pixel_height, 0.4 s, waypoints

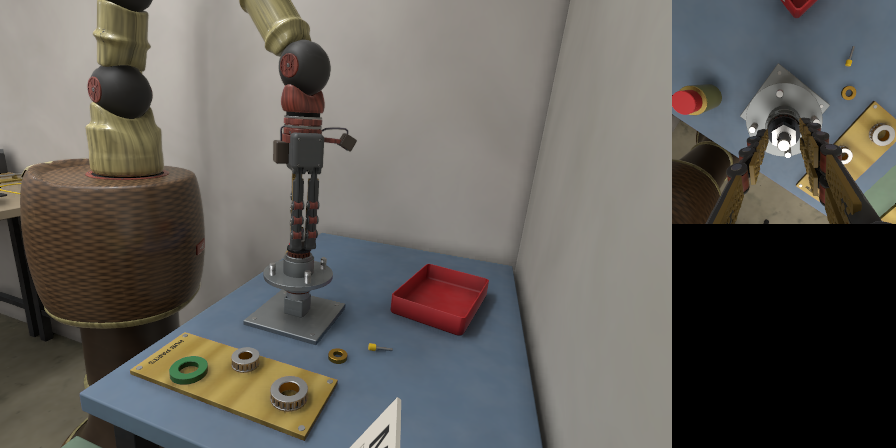R -54 211 648, 0 100 1, 32 1 -95, 40. Base. Camera 378, 2 28 96, 100 -6 0

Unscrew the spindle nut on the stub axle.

R299233167500501500460 B500500500
